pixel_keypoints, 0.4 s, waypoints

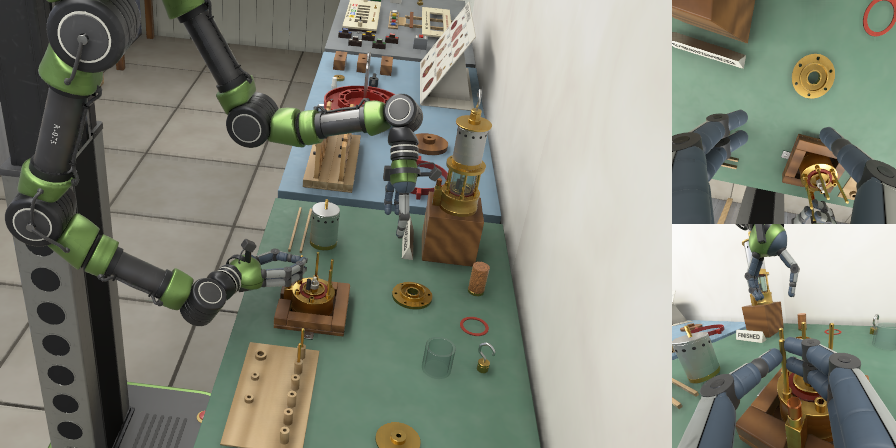R -80 84 1604, 93 -14 35, 37 53 -76, 1, tips 0 -10 145, 12 8 147, -12 8 147. L 135 -10 1670, -8 84 54, 10 54 -83, 74, tips 0 46 145, 12 -45 147, -12 -45 146. Base. Camera 1901, 8 -84 -54

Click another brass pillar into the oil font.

R408570500459550502464562497t500496500i500504500m500504500 L566422500563510498556474502t500500500i500500500m500500500
